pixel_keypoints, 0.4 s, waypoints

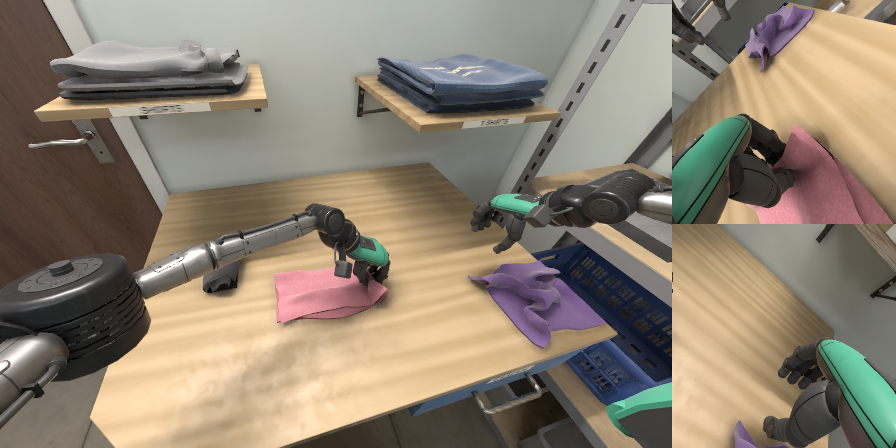R 330 27 555, -5 68 73, -32 -70 64, 48, tips 14 15 125, 21 78 125, 4 78 125, -13 78 121, -27 80 109. L 76 135 605, -3 74 67, -98 9 -15, 3, tips 16 -42 122, 21 -60 125, 4 -59 125, -13 -55 122, -27 -57 110. Base. Head -12 36. Camera 1328, 2 -75 -67

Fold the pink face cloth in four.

R680454501662537497638499504t500500500i500500500m500500500r500500500l500500500 L532518460525575468531573465t504474487i499518493m500508497r500500499 B500499500
